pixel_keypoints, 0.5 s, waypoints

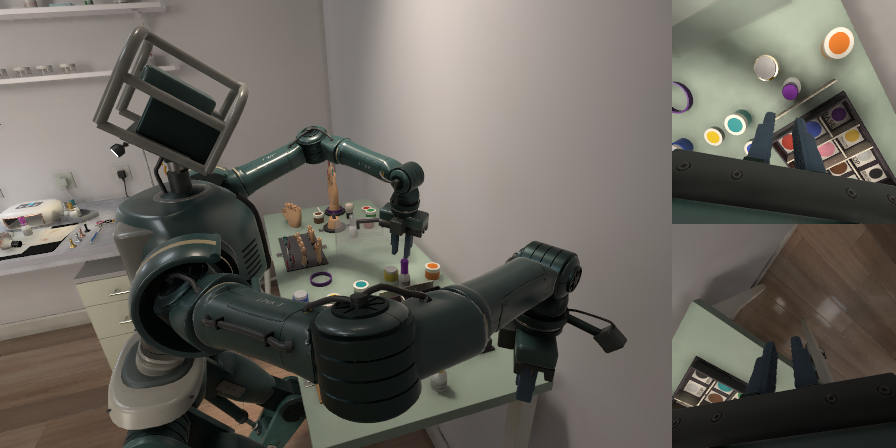R 286 247 571, 7 91 42, -39 41 -82, 18. L 167 70 963, 3 84 54, 84 27 -46, 22. Base. Camera 596, -7 -91 -41

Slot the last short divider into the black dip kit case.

R712663449699746452699775451 L572504486571569484563553498 B500500500
